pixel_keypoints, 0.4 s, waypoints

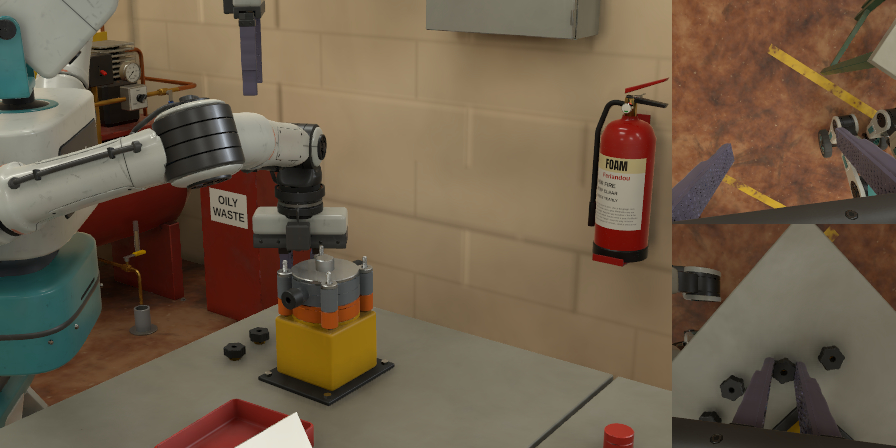R -47 140 1405, 1 95 30, 100 1 -7, 26. L -149 -254 1746, 2 95 30, 1 30 -95, 128. Camera 572, -2 -95 -30

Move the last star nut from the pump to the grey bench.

R463530500445647501487648500 L414186500
